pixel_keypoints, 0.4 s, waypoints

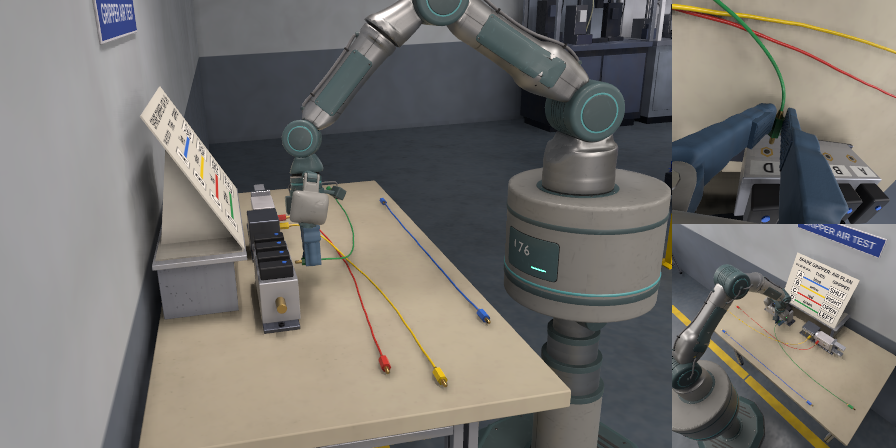R -48 73 1299, 8 99 14, 17 13 -98, 12. Base. Camera 554, -4 -94 -33

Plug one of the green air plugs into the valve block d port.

R469465501474548497475551506 B500500500
